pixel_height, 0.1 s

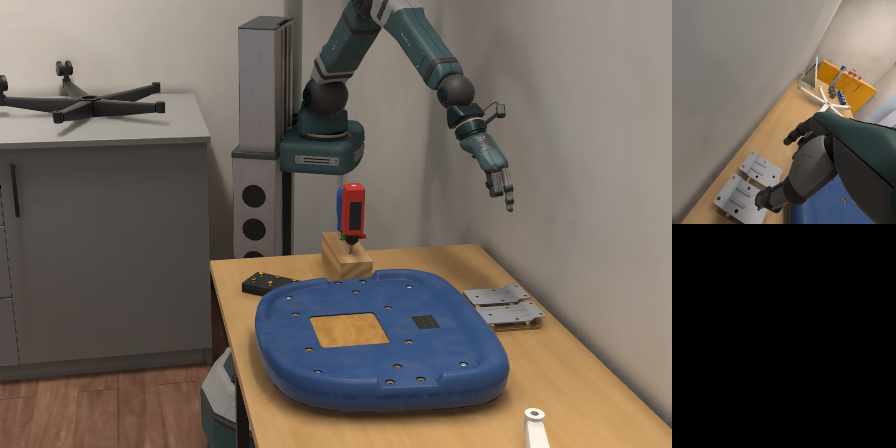R 349 551 1695, 27 96 4, 19 -1 -98, 52, tips 16 1 124, 15 92 125, 7 44 75. Base. Camera 787, 1 34 94, 100 -3 0

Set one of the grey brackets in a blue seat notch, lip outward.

R501221183500500499501t500499500i500500500m500500500 B500500500
